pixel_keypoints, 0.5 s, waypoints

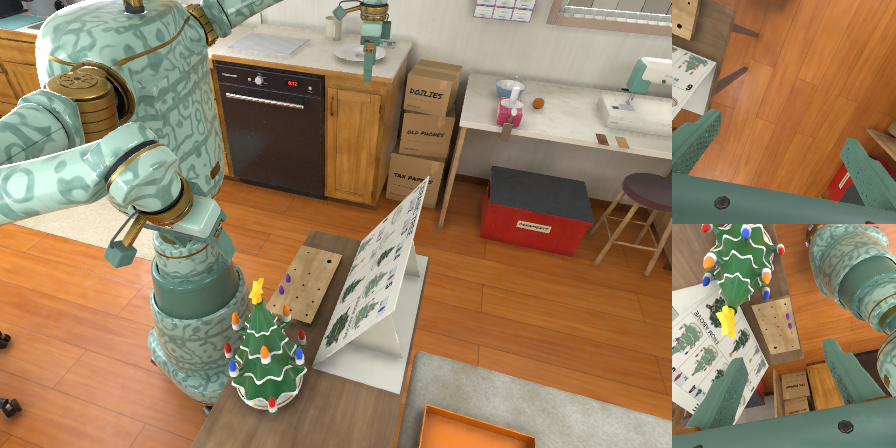R -201 32 640, 10 47 88, -95 -21 22, 70. L 88 -408 1086, -2 76 65, 15 -64 75, 110. Base. Camera 824, 2 -76 -65

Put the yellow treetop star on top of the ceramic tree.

done
